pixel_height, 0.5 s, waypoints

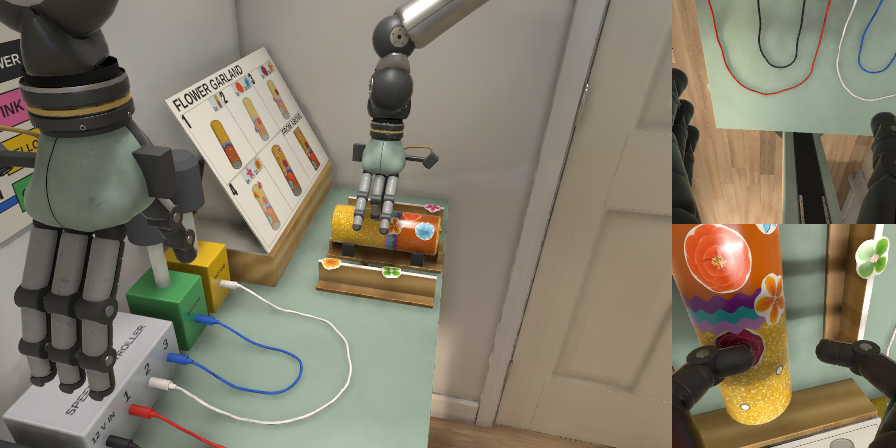R 83 456 780, -5 98 -21, -23 -22 -95, 41, tips 0 -29 128, 23 102 129, 0 29 130, -23 103 129. L -158 249 294, 0 100 0, 25 0 97, 126, tips 0 76 145, 23 -74 147, 0 -74 147, -23 -74 147. Base. Camera 556, 0 52 85, 100 0 0

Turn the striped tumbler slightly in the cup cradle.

R381197135509500498525t500486515m500513513r500500500 L135298307 B500500500
